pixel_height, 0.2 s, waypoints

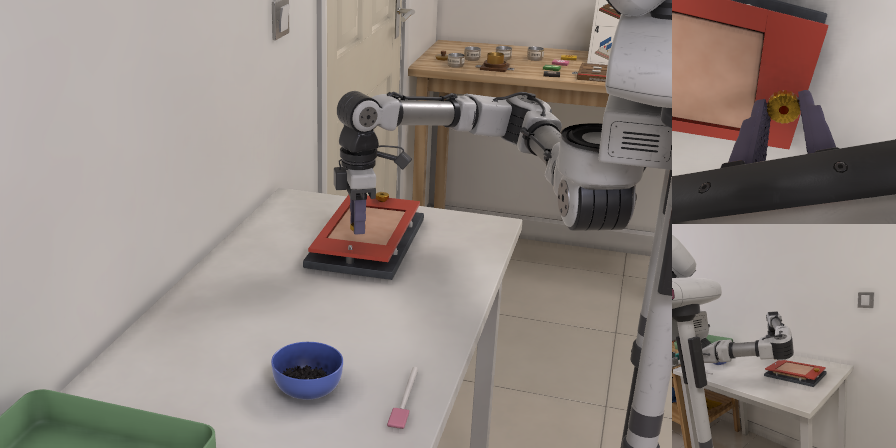R 43 726 1638, 0 100 0, 16 0 -99, 28. Base. Camera 825, 0 41 91, 100 0 0

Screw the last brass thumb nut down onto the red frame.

R351230084500500500472 B500500500
